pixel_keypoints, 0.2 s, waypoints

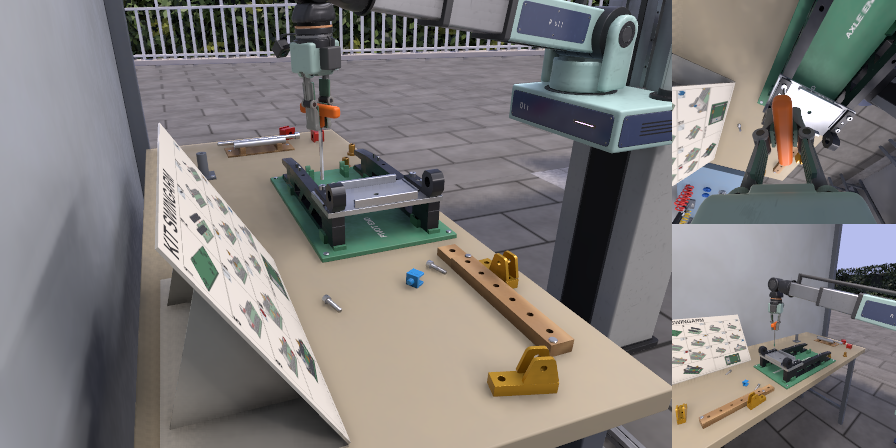R -31 -187 902, 4 91 41, 68 -32 66, 16. Base. Camera 1237, -3 -90 -43

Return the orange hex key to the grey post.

R473215495474323501482320489 B500500500
